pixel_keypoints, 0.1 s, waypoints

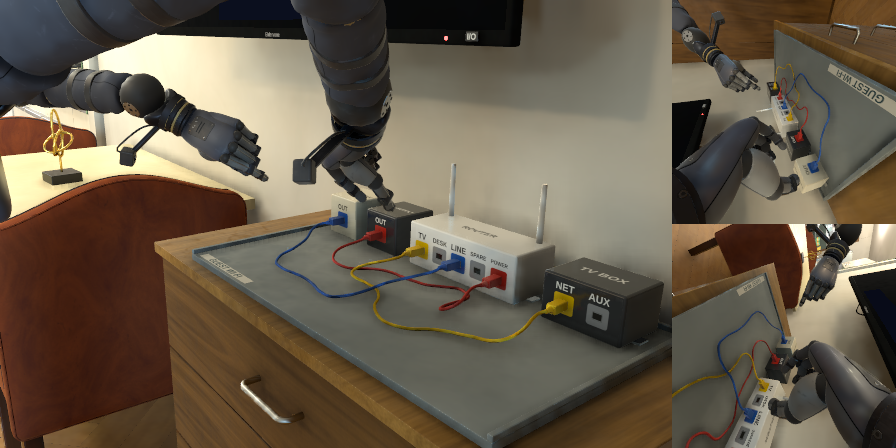R 51 -36 914, 51 62 59, -60 -23 76, 27, tips 15 18 125, 16 76 126, 6 44 74, -10 40 66, -22 39 59. L -144 -88 1139, 63 45 64, -61 -23 76, 26, tips 15 -18 124, 15 -75 125, 6 -43 74, -10 -40 66, -21 -39 60. Base. Camera 1247, 0 -96 -29

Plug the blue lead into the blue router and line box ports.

done
